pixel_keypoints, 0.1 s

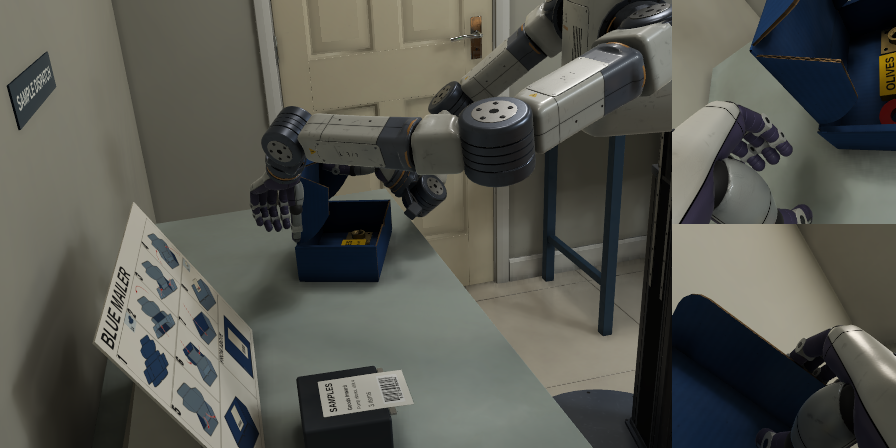R -15 -144 1435, -100 -1 6, -2 -86 -50, 46, tips 15 16 125, 21 76 126, 4 78 125, -12 78 122, -28 81 109. L -82 7 1278, 9 92 39, 41 32 -85, 47, tips 15 -16 124, 21 -77 126, 4 -78 125, -13 -78 122, -28 -80 109. Base. Camera 1440, -9 -92 -39

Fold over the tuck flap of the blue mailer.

R561374493502399494500358496t500500500i500499500m500500500r500500500l500500500 L445409500t500500501i500500500m500500500r500500500l500500500 B500500500
